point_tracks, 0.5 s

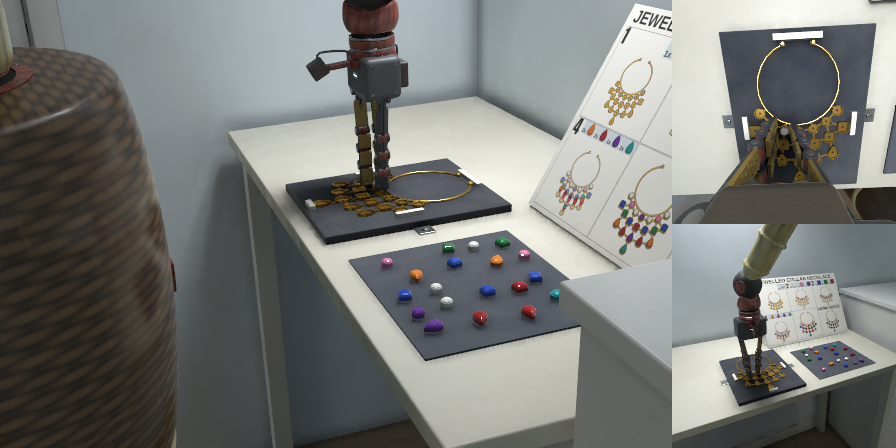R 62 -74 1256, 6 92 39, 29 36 -89, 21. Camera 1246, -6 -92 -39
0: (373.3, 92.8, 1.209)
1: (372.6, 168.4, 1.275)
2: (381.8, 177.0, 1.238)

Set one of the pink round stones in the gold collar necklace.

0: (373.1, 78.9, 1.182)
1: (372.6, 156.9, 1.247)
2: (381.6, 164.9, 1.213)
